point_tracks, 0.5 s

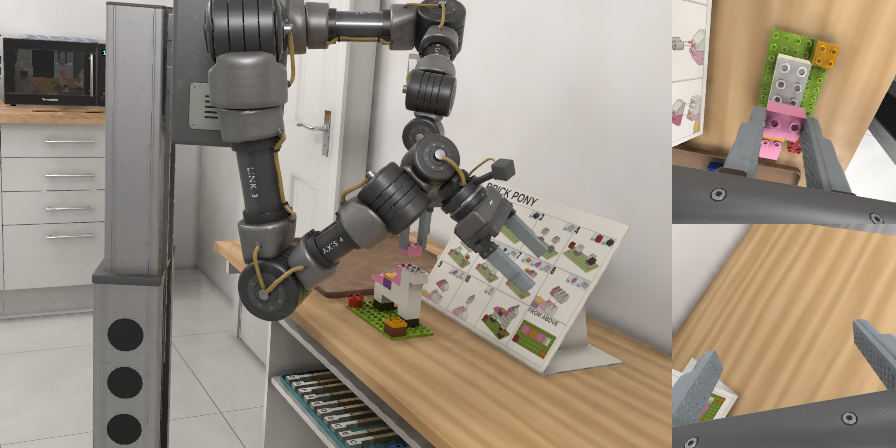R 284 59 1171, 71 70 0, -37 37 -85, 110. L 148 35 1553, -7 97 24, -89 4 -45, 30. Base. Camera 566, 7 -97 -24
0: (471.6, 205.6, 1.171)
1: (537.4, 245.6, 1.226)
2: (522.6, 283.0, 1.116)
10: (418.0, 180.2, 1.524)
11: (400.7, 241.8, 1.542)
12: (422.8, 240.4, 1.565)
base: (0.000, 0.000, 0.000)

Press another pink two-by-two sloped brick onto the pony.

0: (471.6, 205.7, 1.171)
1: (537.4, 245.8, 1.226)
2: (522.6, 283.3, 1.115)
10: (417.2, 191.6, 1.529)
11: (406.6, 252.5, 1.553)
12: (415.4, 251.9, 1.562)
